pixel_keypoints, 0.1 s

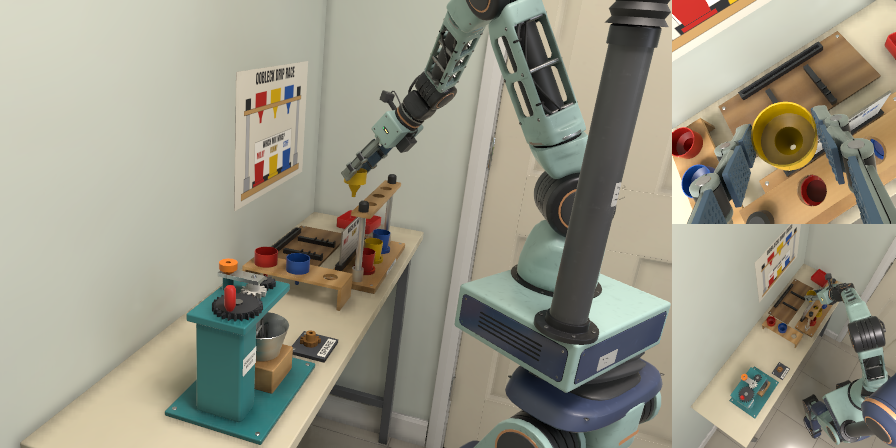R 52 -130 1418, -56 55 62, 62 -22 75, 53. Camera 621, 7 -94 -34

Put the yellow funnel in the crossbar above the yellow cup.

R565366516528415524546409516
